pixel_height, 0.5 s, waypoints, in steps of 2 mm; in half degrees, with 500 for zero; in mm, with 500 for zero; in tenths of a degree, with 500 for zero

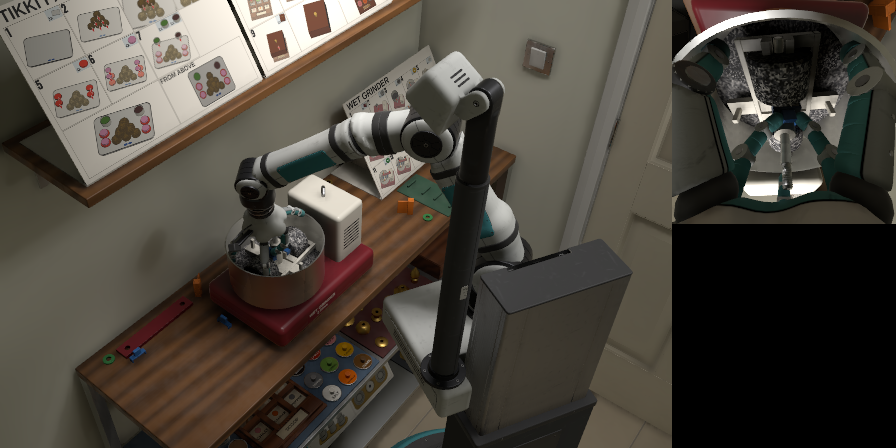R -149 1249 1274, 8 98 17, 1 -17 98, 137, tips 0 -93 143, 89 -25 144, 15 14 151, -68 93 131, -6 -5 146. Base. Camera 2286, 0 68 74, 100 0 0

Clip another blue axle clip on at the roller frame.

R268246523499500500501t500483491i515496492m489491494r499501498l506508495 B500500500
